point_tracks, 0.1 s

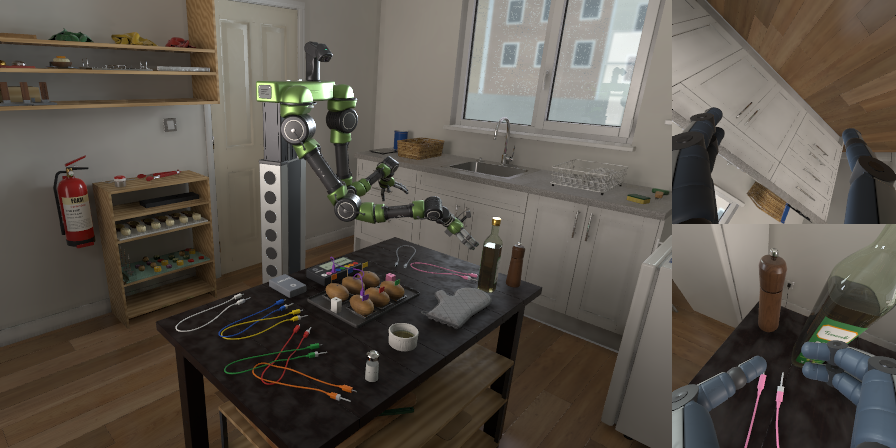R 563 91 1794, 68 70 -22, -35 6 -93, 34, tips 0 -26 130, 12 25 131, -12 25 131. L 346 -171 2645, 49 59 64, -87 32 37, 126, tips 0 75 145, 12 -74 147, -12 -74 147. Base. Camera 1549, 2 -95 -32
0: (453.5, 224.8, 1.820)
1: (476.1, 245.0, 1.819)
2: (475.3, 246.4, 1.769)
3: (0.000, -0.026, 0.130)
4: (0.012, 0.025, 0.131)
5: (-0.012, 0.025, 0.131)
10: (385.3, 180.7, 2.568)
11: (382.4, 198.2, 2.672)
12: (405.2, 189.8, 2.618)
13: (0.000, 0.075, 0.145)
14: (0.012, -0.074, 0.147)
15: (-0.012, -0.074, 0.147)
base: (0.000, 0.000, 0.000)

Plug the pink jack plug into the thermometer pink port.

0: (456.7, 234.9, 1.857)
1: (476.8, 256.5, 1.861)
2: (477.3, 257.2, 1.808)
10: (385.3, 180.8, 2.568)
11: (382.4, 198.2, 2.672)
12: (405.2, 189.8, 2.618)
